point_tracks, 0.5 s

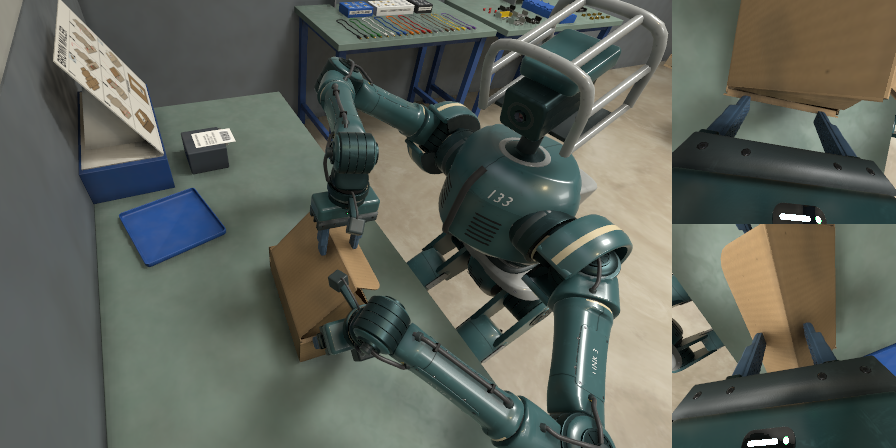R 5 39 718, -11 71 69, -93 17 -32, 54. L 13 204 692, -23 34 91, 93 -19 30, 90. Base. Camera 717, 9 -70 -71
0: (345.4, 195.9, 0.634)
1: (355.0, 239.9, 0.730)
2: (319.2, 247.2, 0.706)
10: (361.2, 328.5, 0.582)
11: (369.1, 325.6, 0.708)
12: (313.9, 342.1, 0.675)
base: (0.000, 0.000, 0.000)

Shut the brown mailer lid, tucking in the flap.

0: (367.6, 208.0, 0.678)
1: (353.8, 253.5, 0.761)
2: (328.8, 253.3, 0.731)
10: (360.2, 329.7, 0.587)
11: (368.7, 327.0, 0.713)
12: (313.7, 343.6, 0.679)
